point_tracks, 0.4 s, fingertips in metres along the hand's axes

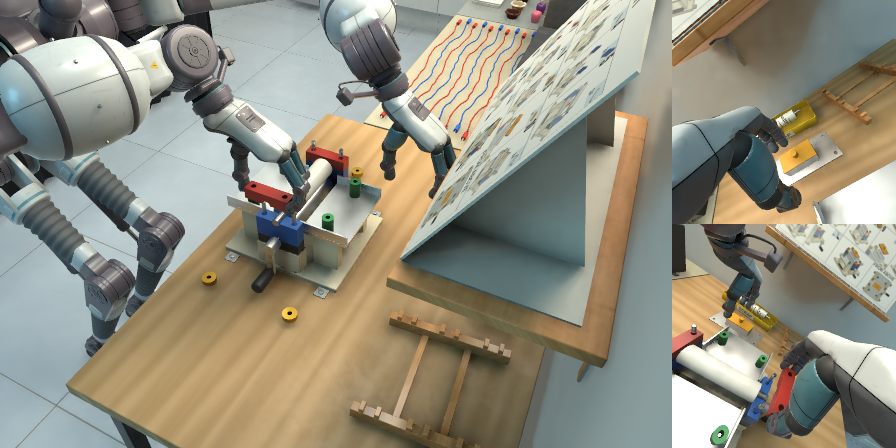R -113 -56 946, 0 73 68, 89 31 -33, 79, tips 21 8 153, 33 108 155, 9 108 154. L 147 -84 1051, -3 72 69, -89 -33 31, 73, tips 22 -11 154, 34 -104 154, 9 -105 155. Base. Camera 1607, 1 -73 -68
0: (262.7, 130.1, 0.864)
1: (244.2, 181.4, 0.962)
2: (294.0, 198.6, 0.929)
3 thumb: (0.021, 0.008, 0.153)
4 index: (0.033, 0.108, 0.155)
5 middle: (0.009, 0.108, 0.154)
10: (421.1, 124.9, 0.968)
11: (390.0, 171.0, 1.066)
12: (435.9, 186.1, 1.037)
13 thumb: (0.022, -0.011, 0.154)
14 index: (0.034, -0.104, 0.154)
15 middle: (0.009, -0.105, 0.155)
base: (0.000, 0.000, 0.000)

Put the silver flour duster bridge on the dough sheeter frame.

0: (269.8, 124.9, 0.873)
1: (254.5, 177.5, 0.969)
2: (296.8, 191.7, 0.941)
3 thumb: (0.023, 0.044, 0.148)
4 index: (0.032, 0.089, 0.153)
5 middle: (0.008, 0.091, 0.152)
10: (444.6, 162.8, 0.994)
11: (413.0, 205.0, 1.091)
12: (457.9, 219.9, 1.062)
13 thumb: (0.022, -0.012, 0.154)
15 middle: (0.009, -0.104, 0.155)
